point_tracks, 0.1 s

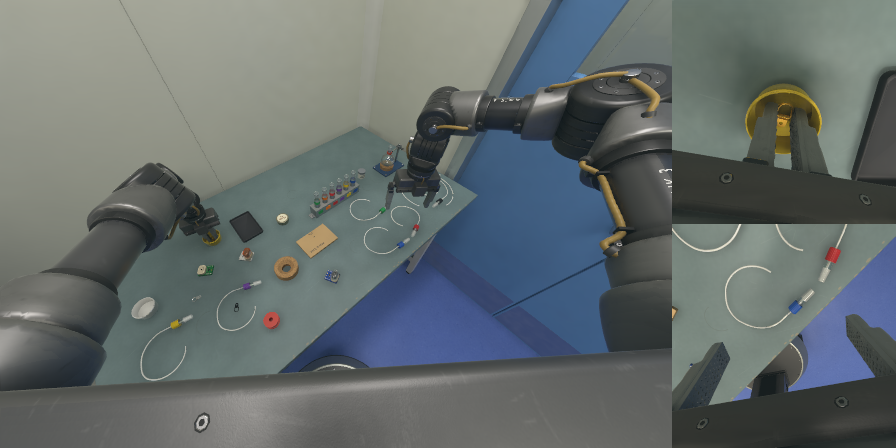R 221 -62 694, 0 60 80, 100 -4 3, 110. L -461 50 834, 0 60 80, 89 -37 28, 14. Base. Camera 714, 0 -60 -80
0: (417.6, 172.7, 0.598)
1: (385.4, 203.8, 0.692)
2: (426.9, 202.2, 0.696)
10: (195.3, 216.0, 0.739)
11: (215.9, 234.6, 0.839)
12: (206.5, 238.0, 0.830)
base: (0.000, 0.000, 0.000)

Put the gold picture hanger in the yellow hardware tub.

0: (417.4, 172.7, 0.598)
1: (385.3, 203.8, 0.692)
2: (426.8, 202.2, 0.696)
10: (195.2, 215.9, 0.738)
11: (217.2, 233.9, 0.840)
12: (205.0, 238.4, 0.828)
